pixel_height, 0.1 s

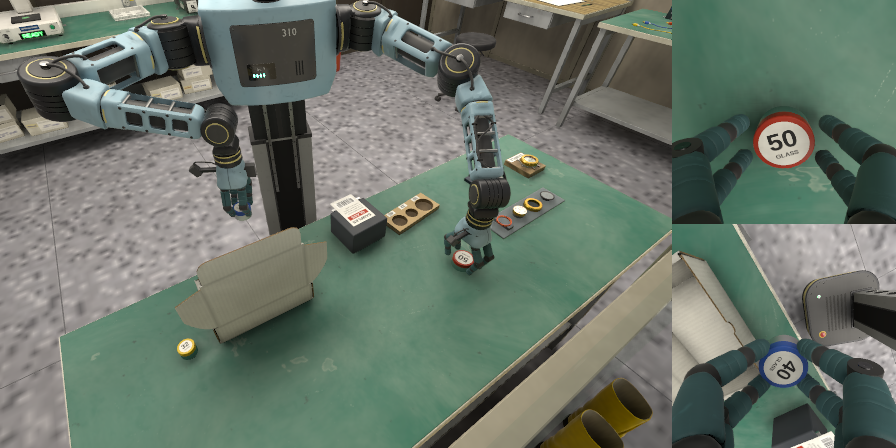R -239 582 652, 0 100 0, -7 0 100, 22, tips 19 -19 130, 19 19 131, -19 19 131, -19 -20 131. L 332 724 603, 0 100 1, -53 -1 85, 60, tips 19 38 131, 19 -38 131, -19 -38 131, -19 38 131. Base. Camera 752, -1 70 71, 100 1 0

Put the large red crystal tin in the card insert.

R240205171500500500485t499508498i502485495m502485494r502516494 L463257027500500500501i500500500m500500500r500500500
